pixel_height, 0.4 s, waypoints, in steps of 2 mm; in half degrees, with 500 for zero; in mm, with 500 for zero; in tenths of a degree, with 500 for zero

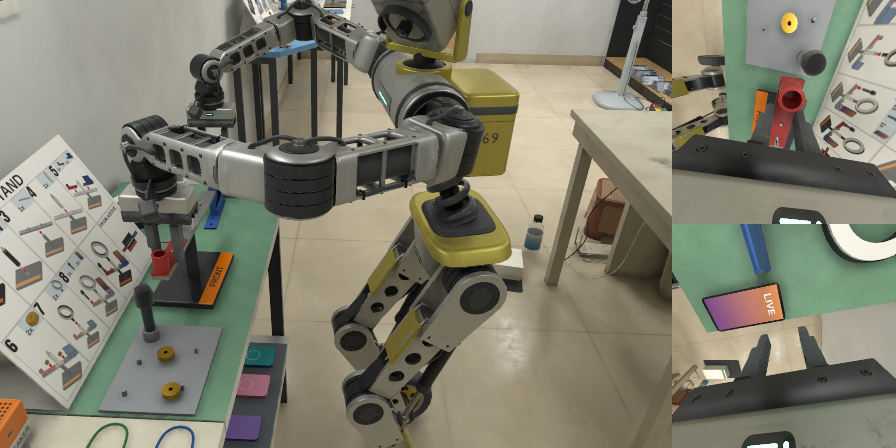R -296 576 1295, 0 100 0, -100 0 -1, 40. L -278 536 782, 0 100 1, -100 0 8, 27. Base. Camera 1472, 1 52 86, 100 -1 0

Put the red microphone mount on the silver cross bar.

R215151449 L167253468500500500523
